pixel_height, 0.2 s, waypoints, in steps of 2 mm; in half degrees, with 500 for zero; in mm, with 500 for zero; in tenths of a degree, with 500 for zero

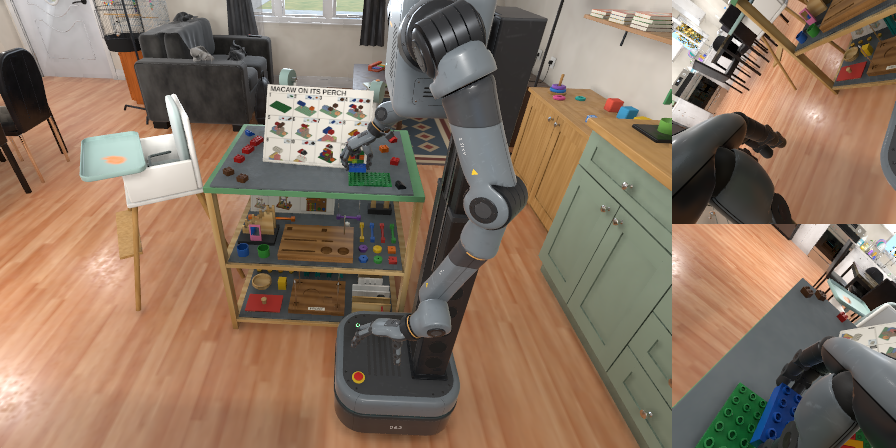R 91 653 1269, 1 100 1, -100 1 2, 57, tips 17 8 124, 27 82 125, 6 82 125, -14 43 56. L 137 904 659, -20 97 -14, 83 9 -55, 96, tips 17 13 122, 29 -106 123, 6 -107 125, -18 -107 121. Base. Camera 1520, 1 59 81, 100 -2 0

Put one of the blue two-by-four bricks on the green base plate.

R356168428500499501485t503533494i499483498m500484497r500500500 L377348308i500500500m500500500 B500500500
